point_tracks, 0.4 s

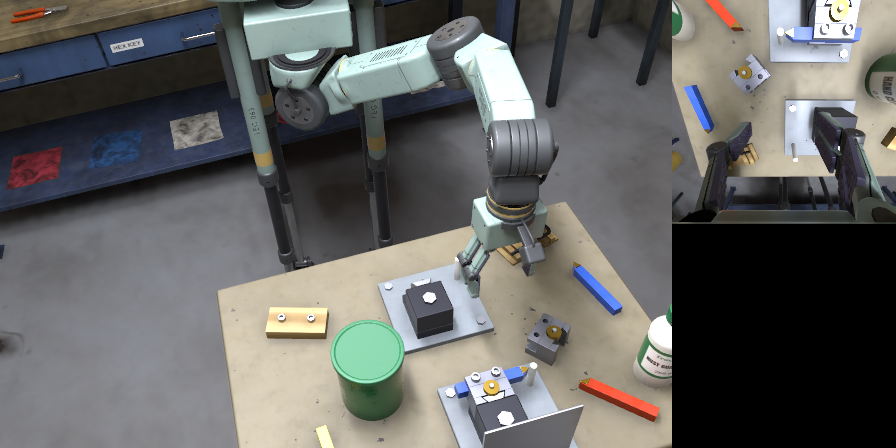R 243 73 956, 9 67 73, -97 24 -10, 80. Base. Camera 903, -11 -68 -72
0: (507.2, 217.5, 0.868)
1: (530.5, 264.3, 0.960)
2: (466.9, 280.8, 0.951)
base: (0.000, 0.000, 0.000)

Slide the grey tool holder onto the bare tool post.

0: (561.6, 250.4, 0.853)
1: (566.3, 282.1, 0.963)
2: (531.7, 326.9, 0.917)
